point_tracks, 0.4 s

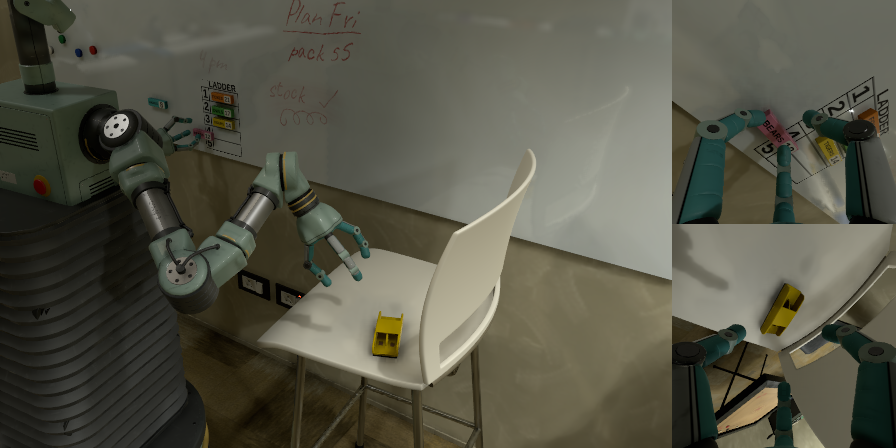R 26 91 1301, 55 81 23, 81 -45 -37, 95, tips 0 -56 146, 48 28 146, -48 28 146. L -482 -309 2129, 69 -45 57, -9 -83 -55, 49, tips 0 33 147, 28 -16 147, -28 -16 147. Base. Camera 1521, 0 -90 -44
0: (315.0, 220.1, 1.274)
1: (324.8, 279.7, 1.322)
2: (371.5, 255.8, 1.279)
3: (0.000, -0.056, 0.146)
4: (0.048, 0.028, 0.146)
5: (-0.048, 0.028, 0.146)
10: (158.8, 143.4, 2.061)
11: (187.2, 120.1, 2.110)
12: (191.7, 139.1, 2.148)
13: (0.000, 0.033, 0.147)
14: (0.028, -0.016, 0.147)
15: (-0.028, -0.016, 0.147)
base: (0.000, 0.000, 0.000)

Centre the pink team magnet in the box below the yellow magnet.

0: (315.1, 220.2, 1.274)
1: (324.8, 279.8, 1.322)
2: (371.6, 255.9, 1.279)
5: (-0.049, 0.028, 0.146)
10: (162.6, 142.4, 2.070)
11: (190.9, 119.1, 2.118)
12: (195.3, 138.0, 2.156)
14: (0.028, -0.016, 0.146)
